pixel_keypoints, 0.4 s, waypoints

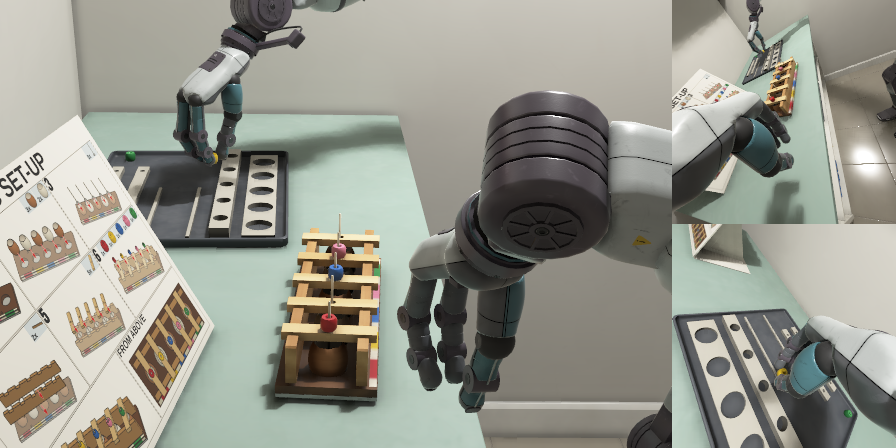R -203 -120 1531, -2 92 38, -78 23 -59, 9, tips 22 42 153, 34 72 155, 9 71 155. L 104 129 786, -1 92 39, 40 36 -84, 20, tips 21 -38 153, 30 -78 155, 6 -78 154. Base. Camera 559, 2 -92 -38

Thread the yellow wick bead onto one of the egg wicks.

R381297431389409431377412435t500505499i500498499m500497499 L630532500635745498608706502t500500500i500500500m500500500 B500500500
